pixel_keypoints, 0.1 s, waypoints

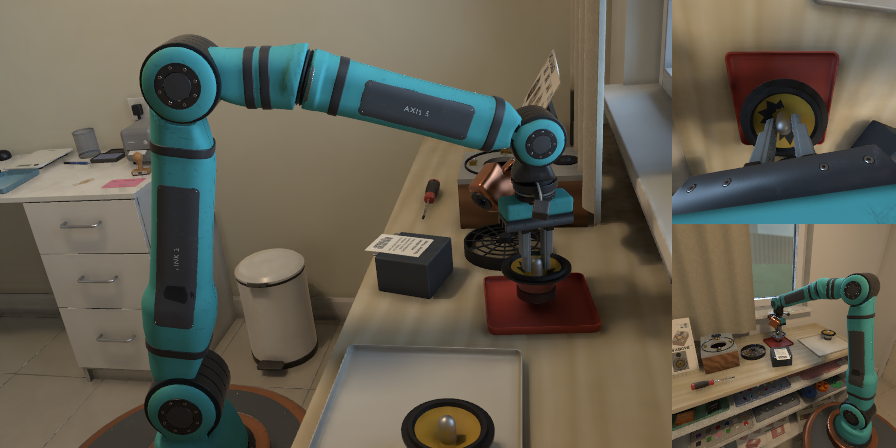R 341 65 1140, 13 91 39, -99 15 -1, 22. Camera 641, -13 -91 -39

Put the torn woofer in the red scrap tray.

R696474507703568506692571506
